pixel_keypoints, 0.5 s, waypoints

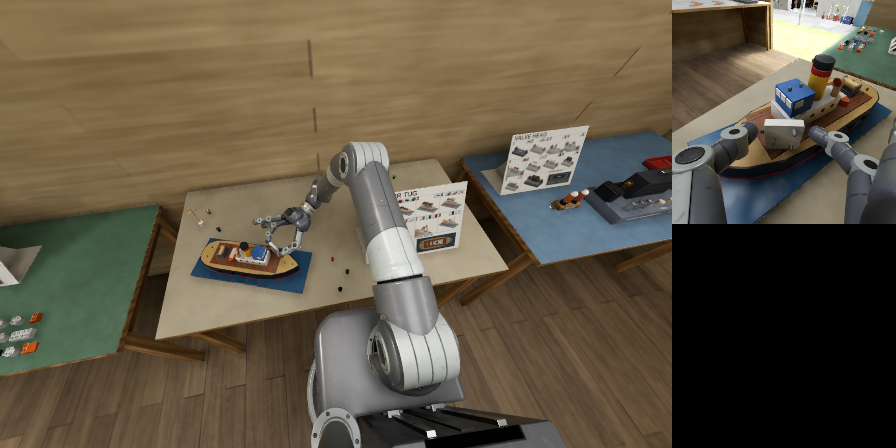R -233 82 930, -64 77 -2, -71 -59 39, 62, tips 0 -44 176, 30 125 157, 0 42 178, -30 125 157. Base. Camera 926, 0 -57 -82

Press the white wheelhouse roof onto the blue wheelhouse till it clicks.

R460497508448542506434520510t500501500i500500500m500501500 B500500500
